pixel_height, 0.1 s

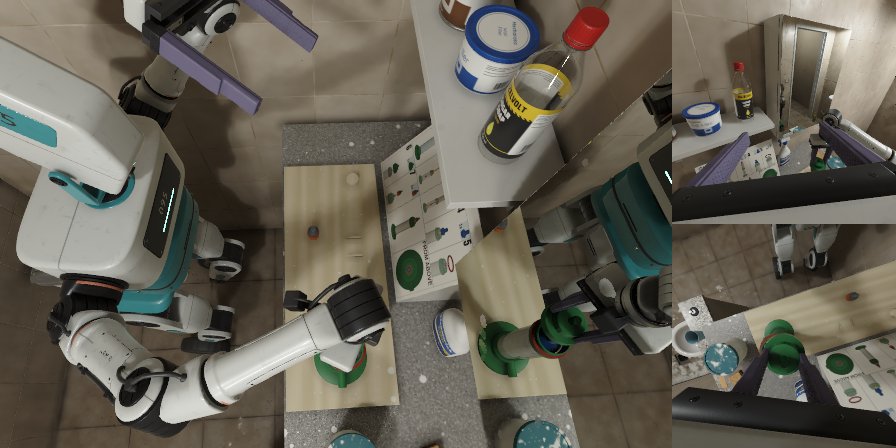R 42 734 84, 0 100 0, 40 0 92, 53. L -55 379 357, 82 32 -47, -43 -19 -88, 128. Base. Camera 1048, 3 93 37, 100 -3 0

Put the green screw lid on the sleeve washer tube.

R347344313500493500490 L279067669 B500500500
